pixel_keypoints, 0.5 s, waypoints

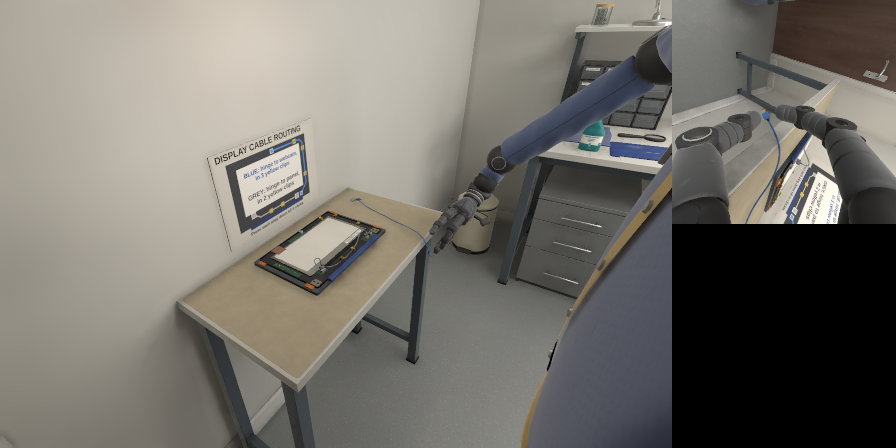R 326 59 1102, -64 74 -19, -25 -43 -87, 60, tips 0 -42 177, 15 -2 169, -15 84 179. Base. Camera 1468, -5 -85 -52

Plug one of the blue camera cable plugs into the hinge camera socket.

R621486509599532500601520507t500500500i500500500m500500500 B500500500
